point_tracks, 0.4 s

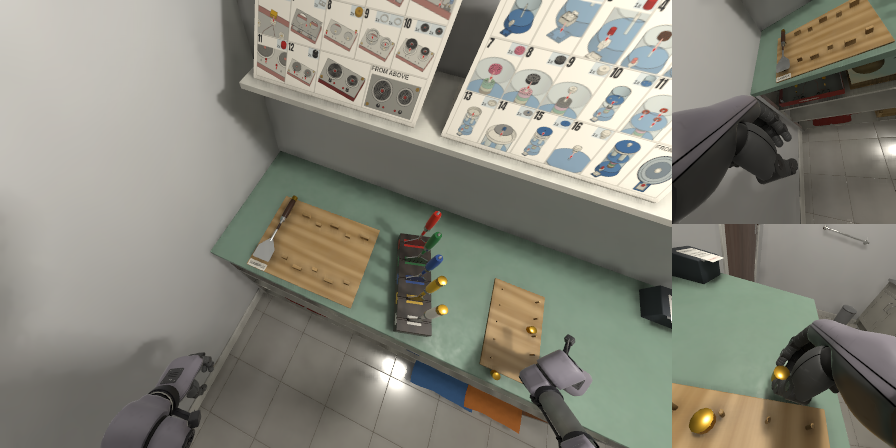R 701 441 817, 20 17 96, 80 53 -26, 17, tips 15 32 124, 22 65 125, 5 63 125, -12 42 56, -28 40 51. L -339 399 672, 3 62 79, 7 78 -62, 26, tips 15 -26 124, 22 -68 126, 5 -68 126, -11 -40 66, -27 -38 59. Base. Camera 992, 0 -44 -90
0: (585.3, 378.9, 0.701)
1: (551.5, 359.1, 0.822)
2: (563.7, 367.2, 0.812)
3: (0.015, 0.032, 0.124)
4: (0.022, 0.065, 0.125)
5: (0.005, 0.063, 0.125)
6: (-0.012, 0.042, 0.056)
7: (-0.028, 0.040, 0.051)
10: (181.4, 368.8, 0.578)
11: (202.0, 387.3, 0.658)
12: (206.4, 366.7, 0.687)
13: (0.015, -0.026, 0.124)
14: (0.022, -0.068, 0.126)
15: (0.005, -0.068, 0.126)
16: (-0.011, -0.040, 0.066)
17: (-0.027, -0.038, 0.059)
base: (0.000, 0.000, 0.000)

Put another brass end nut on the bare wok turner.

0: (572.1, 353.3, 0.682)
1: (537.5, 337.5, 0.802)
2: (545.2, 340.1, 0.798)
3: (0.016, 0.042, 0.121)
4: (0.021, 0.058, 0.123)
5: (0.005, 0.058, 0.123)
6: (-0.012, 0.043, 0.056)
7: (-0.027, 0.040, 0.051)
10: (181.4, 368.6, 0.578)
11: (202.1, 387.2, 0.658)
12: (206.4, 366.5, 0.687)
14: (0.023, -0.068, 0.126)
16: (-0.012, -0.040, 0.065)
